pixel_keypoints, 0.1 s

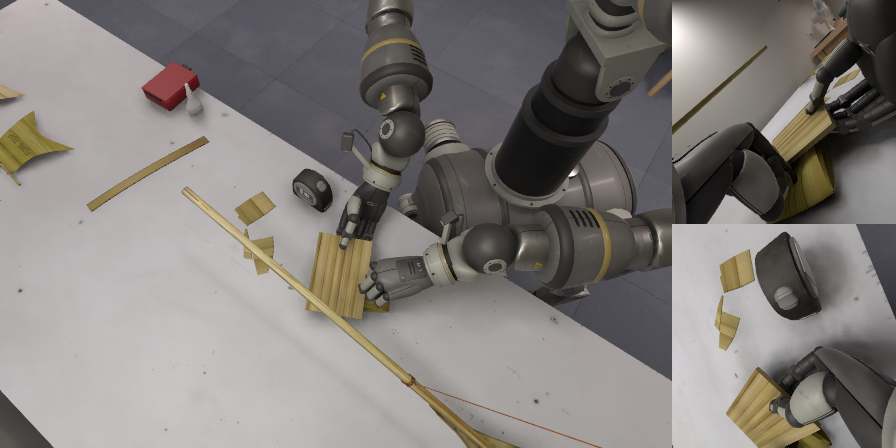R 12 34 758, -33 89 -31, -24 24 94, 0, tips 13 32 104, 18 45 105, 4 43 105, -10 43 101, -22 40 91. L 54 105 742, -42 50 76, 89 7 45, 0, tips 18 -37 67, 16 -33 101, 5 -36 62, -8 -33 55, -18 -32 50. Camera 1466, 1 -49 -87

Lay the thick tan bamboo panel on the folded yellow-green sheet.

R528436495508529504505532504t500531483i498481490m500490494r500499499l501499500 L571547507537597507527597507t500500500i499498501m500500500r500500500l500500500
